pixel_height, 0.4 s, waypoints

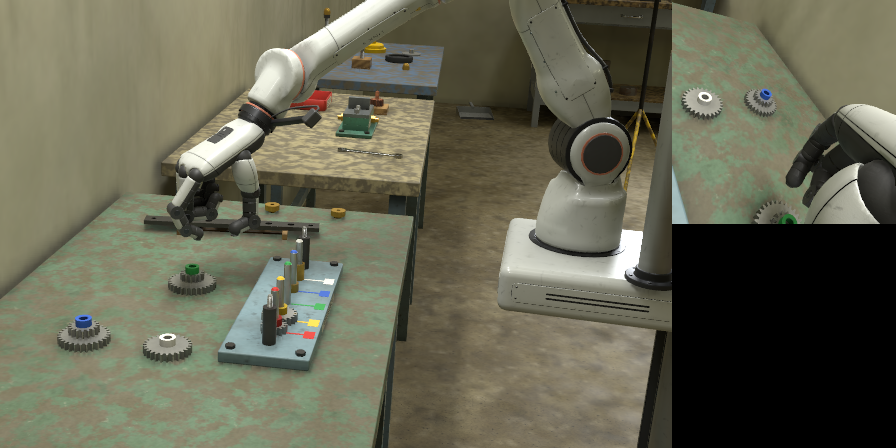R -169 535 1483, 1 100 -9, -85 -4 -52, 26, tips 24 33 154, 23 100 156, 9 62 106, -14 57 94, -30 56 84. Base. Camera 628, 2 32 95, 100 -5 0

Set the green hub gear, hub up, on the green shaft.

R207239089500500500501t500500500i500500500m500500500r500500500l500500500 B500500500
